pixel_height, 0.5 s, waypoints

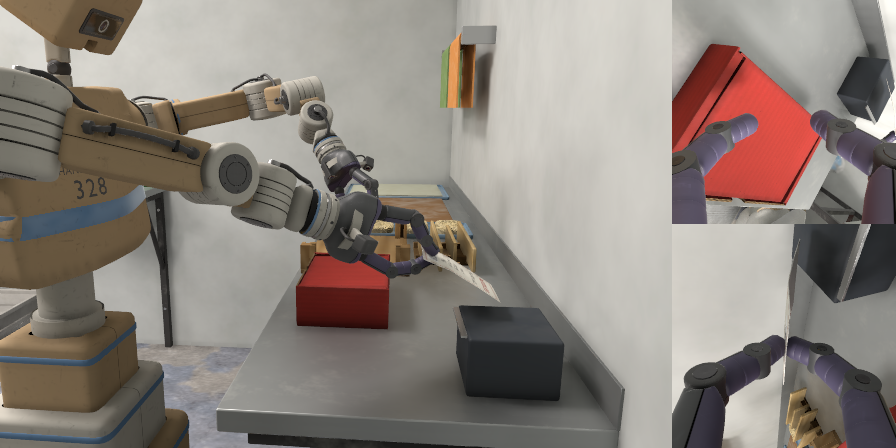R 122 191 723, 88 37 29, -40 92 3, 0, tips 0 -6 146, 0 7 146. L 58 205 1007, 42 74 -52, 47 -67 -57, 38, tips 0 28 146, 0 -27 146. Base. Camera 343, 0 21 98, 100 0 0

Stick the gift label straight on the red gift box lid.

R373237148500499500500t500504498i500495498 L366219138500500500501t500499500i500500501 B500500500
